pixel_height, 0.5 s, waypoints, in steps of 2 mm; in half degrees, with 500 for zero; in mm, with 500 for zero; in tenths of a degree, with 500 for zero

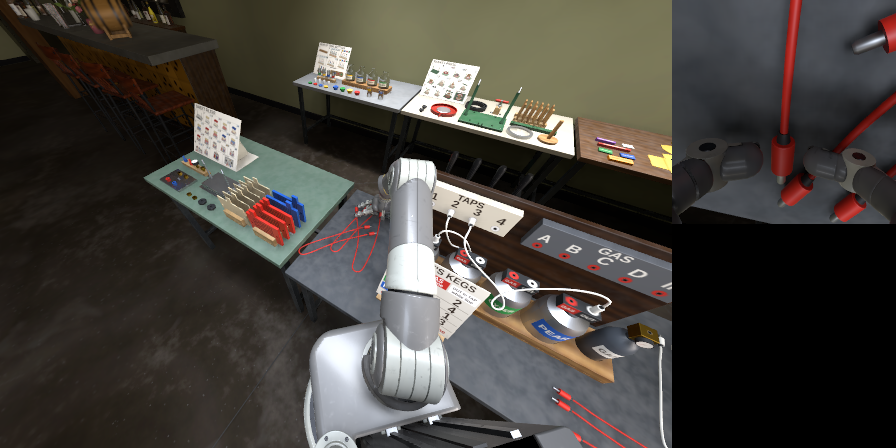R 237 894 795, 5 97 23, -97 0 22, 28, tips 0 -27 158, 30 126 156, 0 24 160, -30 121 160. Base. Camera 1669, 0 77 64, 100 0 0

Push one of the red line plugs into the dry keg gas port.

R382216384500500500499t500500500i500497503m500500500r500504496 B500500500
